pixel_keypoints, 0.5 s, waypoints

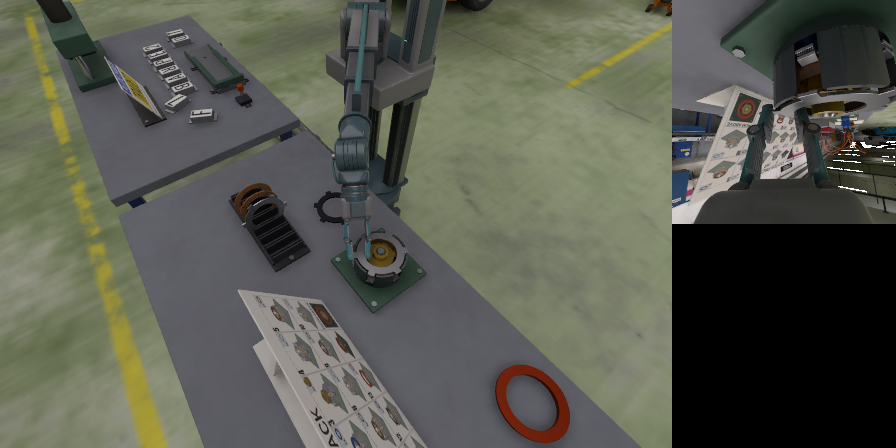R 54 67 749, 8 98 17, 100 -8 4, 27. Base. Camera 735, -2 -59 -81

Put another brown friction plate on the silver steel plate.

R518464496509540496534537496 B500500500
